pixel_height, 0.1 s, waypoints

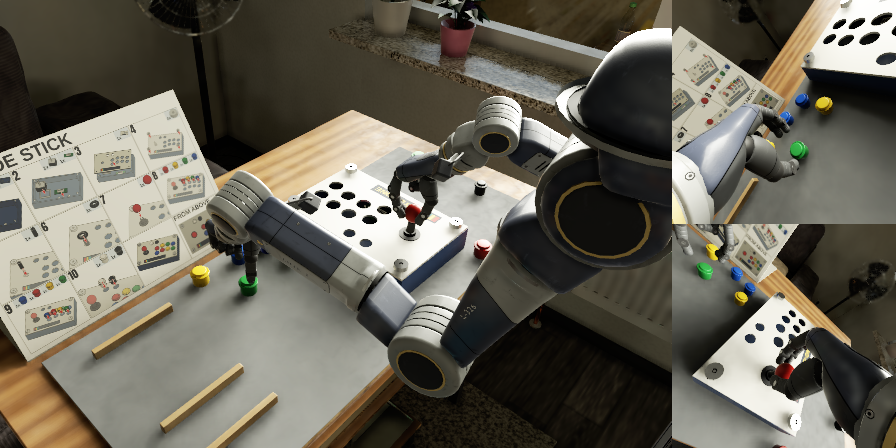R 145 602 795, 0 100 0, -78 0 63, 22, tips 19 28 124, 23 62 125, 6 70 126, -10 43 56, -22 42 51. L -138 639 699, 0 100 1, 32 1 -95, 45, tips 15 -17 124, 24 -77 125, 7 -77 125, -10 -40 66, -22 -39 59. Base. Camera 715, 1 62 78, 100 -2 0

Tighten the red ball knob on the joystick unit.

R411212112500490500511t499493500i500509500m500506499r500499501l501499501 L246262076500500500499t500500500i500500500m500500500r500500500l500500499 B500500499
